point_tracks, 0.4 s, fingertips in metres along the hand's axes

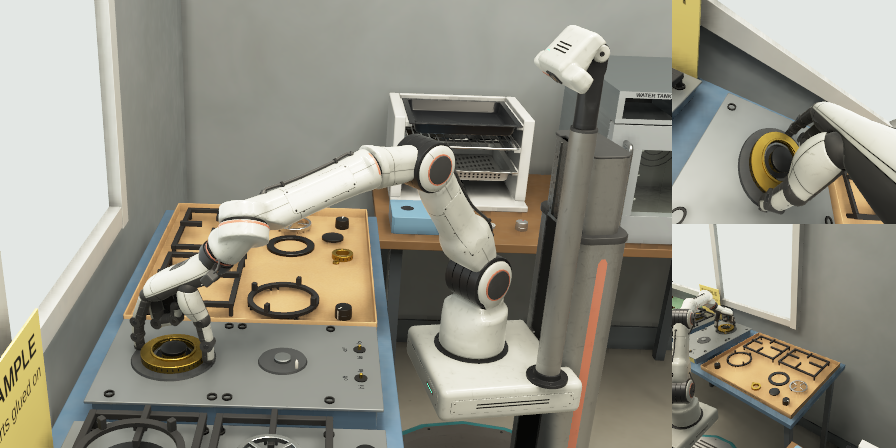R -301 228 1542, -4 93 38, -96 -14 25, 82, tips 22 -4 177, 21 135 178, 9 64 90, -14 61 80, -31 59 73. Base. Camera 1676, 3 -93 -38
0: (169.4, 288.0, 1.497)
1: (197.3, 351.4, 1.530)
2: (146.7, 341.6, 1.555)
3 thumb: (0.022, -0.004, 0.177)
4 index: (0.021, 0.135, 0.178)
5 middle: (0.009, 0.064, 0.090)
6 ring: (-0.014, 0.061, 0.080)
7 little: (-0.031, 0.059, 0.073)
base: (0.000, 0.000, 0.000)

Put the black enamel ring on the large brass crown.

0: (169.4, 288.1, 1.498)
1: (200.4, 352.0, 1.528)
2: (143.8, 341.1, 1.557)
3 thumb: (0.022, -0.012, 0.176)
4 index: (0.021, 0.144, 0.178)
5 middle: (0.009, 0.064, 0.100)
6 ring: (-0.014, 0.058, 0.088)
7 little: (-0.030, 0.055, 0.080)
